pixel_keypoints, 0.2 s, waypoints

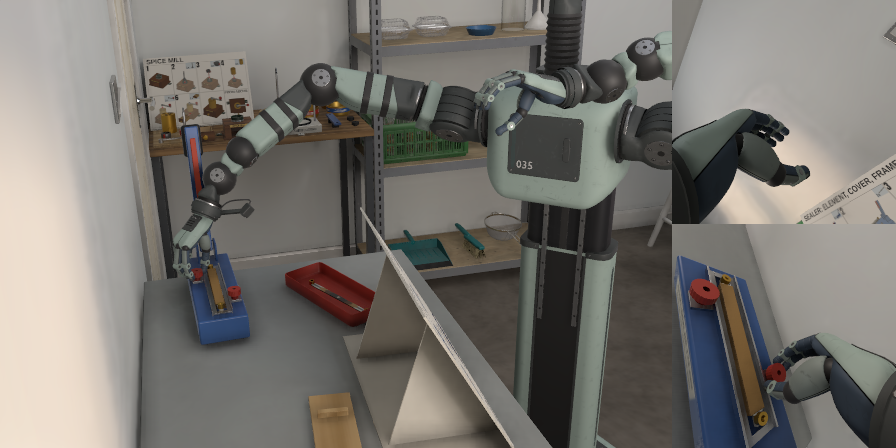R -292 99 1595, 4 93 37, -67 30 -68, 22, tips 13 21 105, 20 56 106, 5 56 105, -8 34 55. L 246 -171 1213, -71 71 3, 63 62 47, 49, tips 12 -8 104, 17 -70 105, 4 -70 105, -11 -71 102. Base. Camera 755, -4 -93 -37

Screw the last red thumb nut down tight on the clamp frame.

R353490499365567495354572505t502515496i499493498m500495498r500500498 L706258500665362501640313499t500500500i500500500m500500500r500500500 B500500500
